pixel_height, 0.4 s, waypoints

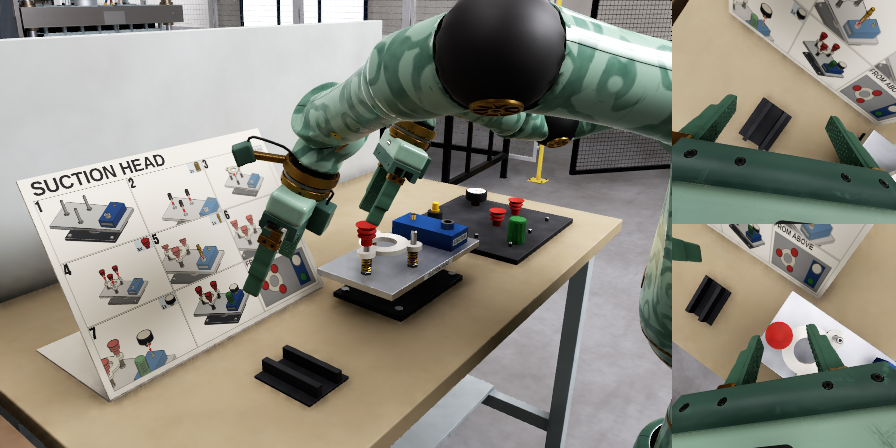R 54 313 899, -43 90 -6, -13 0 99, 54. L -84 329 728, -38 92 11, 28 0 96, 110. Base. Camera 482, 0 35 94, 100 0 0

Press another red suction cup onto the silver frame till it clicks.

R422188169500530500500 L271264153 B500500500
